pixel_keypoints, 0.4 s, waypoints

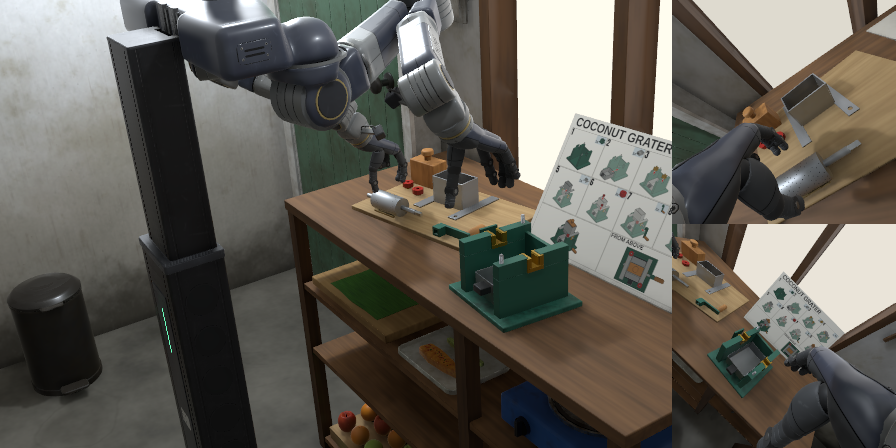R 230 -57 1412, 10 90 42, 76 -34 56, 96, tips 15 -12 123, 21 106 124, 4 106 125, -13 107 122, -28 104 102. L 126 -102 2056, 11 90 41, -77 34 -54, 66, tips 15 -7 124, 23 -87 126, 6 -87 125, -10 -40 66, -21 -39 60. Base. Camera 870, -10 -90 -42

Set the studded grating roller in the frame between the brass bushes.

R634346500612465500658432500 L548397510539474509566457510t500500500i500499500m500499500r500500500l501500500 B500500500
